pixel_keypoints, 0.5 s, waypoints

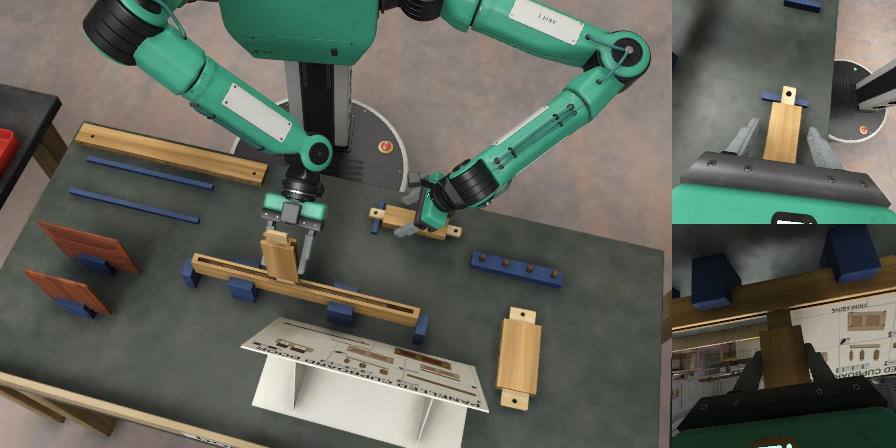R -95 72 1188, -21 97 8, 97 22 -12, 59. L 146 -17 1383, -54 29 79, 24 -85 48, 71. Base. Camera 1244, -1 -47 -88

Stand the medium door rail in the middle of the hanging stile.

R461466507430553508466566509 L602463508569463507562517508 B500500500
